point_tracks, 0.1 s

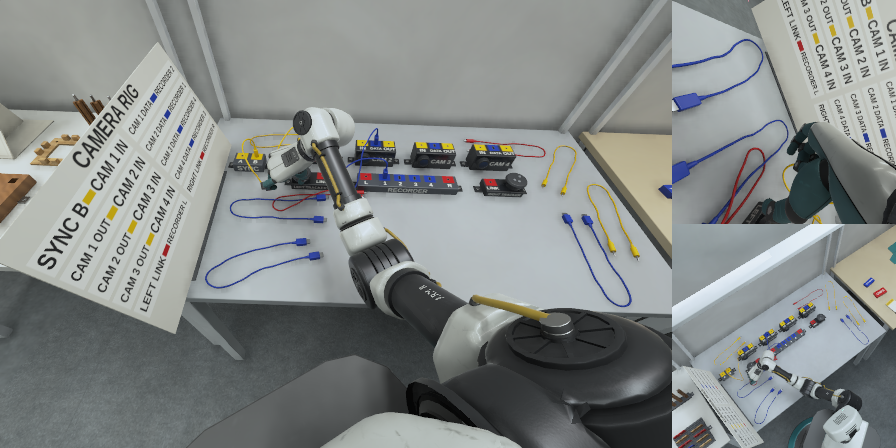R -131 -100 764, -18 27 94, -92 30 -26, 41, tips 15 4 124, 16 77 108, 6 44 74, -10 40 66, -21 39 59. Base. Head -29 50. Camera 1403, 3 -60 -80
0: (285.5, 162.9, 0.650)
1: (295.6, 181.4, 0.772)
2: (273.0, 187.6, 0.756)
3: (0.015, 0.004, 0.124)
4: (0.016, 0.077, 0.108)
5: (0.006, 0.044, 0.074)
6: (-0.010, 0.040, 0.066)
7: (-0.021, 0.039, 0.059)
base: (0.000, 0.000, 0.000)
head: (-0.499, 0.867)

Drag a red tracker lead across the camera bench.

0: (278.4, 170.1, 0.660)
1: (281.2, 187.2, 0.778)
2: (266.0, 194.5, 0.761)
3: (0.016, 0.015, 0.108)
4: (0.018, 0.066, 0.108)
5: (0.006, 0.043, 0.074)
7: (-0.021, 0.040, 0.060)
